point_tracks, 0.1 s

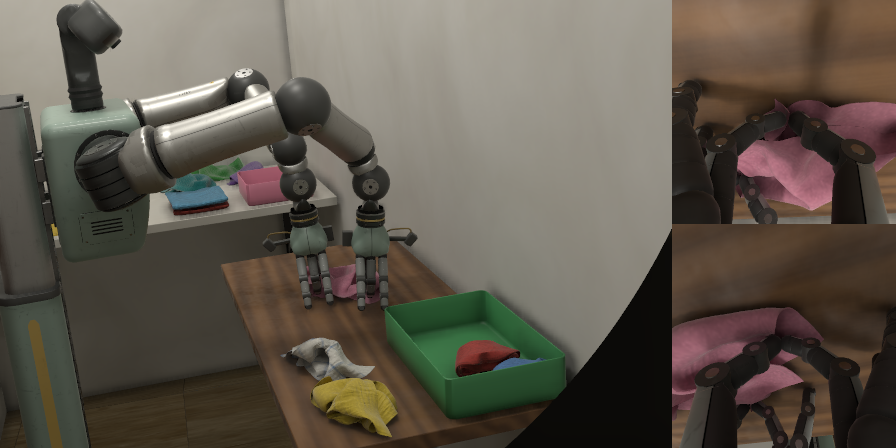R 70 140 1925, 0 96 28, 4 28 -96, 0, tips 0 -11 142, 23 92 138, 0 4 143, -23 91 138. L -40 137 1974, 17 95 28, -5 -27 96, 1, tips 0 13 143, 23 -79 145, 0 -5 143, -23 -77 145. Base. Camera 686, -9 -96 -27
0: (369.4, 235.2, 1.892)
1: (368.3, 288.4, 1.935)
2: (369.0, 291.7, 1.916)
3: (0.000, -0.011, 0.142)
4: (0.023, 0.092, 0.138)
5: (0.000, 0.004, 0.143)
6: (-0.023, 0.091, 0.138)
10: (306.7, 234.1, 1.941)
11: (316.3, 285.2, 1.984)
12: (316.7, 288.5, 1.964)
13: (0.000, 0.013, 0.143)
14: (0.023, -0.079, 0.145)
15: (0.000, -0.005, 0.143)
16: (-0.023, -0.077, 0.145)
base: (0.000, 0.000, 0.000)

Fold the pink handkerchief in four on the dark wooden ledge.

0: (369.6, 235.7, 1.892)
1: (368.5, 288.9, 1.935)
2: (369.2, 292.2, 1.916)
3: (0.000, -0.010, 0.142)
4: (0.023, 0.086, 0.141)
5: (0.000, 0.001, 0.142)
6: (-0.023, 0.084, 0.142)
10: (306.8, 234.0, 1.941)
11: (316.4, 285.2, 1.984)
12: (316.7, 288.4, 1.964)
13: (0.000, 0.011, 0.142)
14: (0.023, -0.078, 0.145)
15: (0.000, -0.003, 0.142)
